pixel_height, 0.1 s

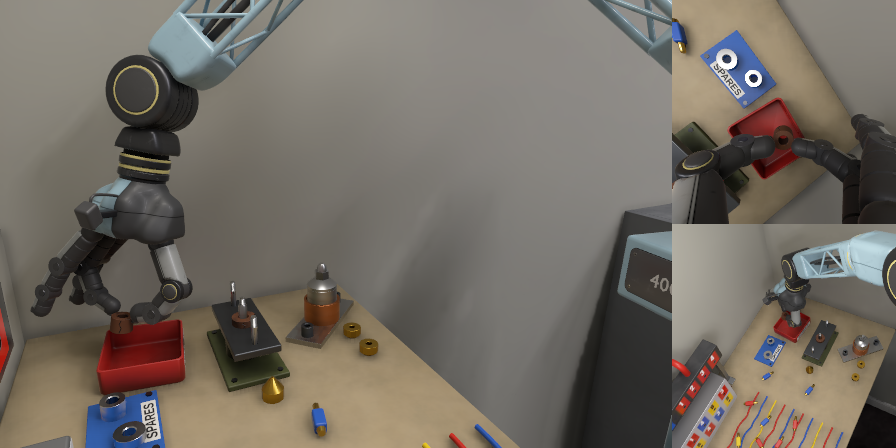R -270 288 550, -19 97 -16, -95 -14 26, 19, tips 0 -23 158, 30 96 176, 0 19 160, -30 95 176. Camera 368, 0 29 96, 100 0 0

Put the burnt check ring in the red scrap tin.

R124315077500503500485t500509495m500486493r500500500
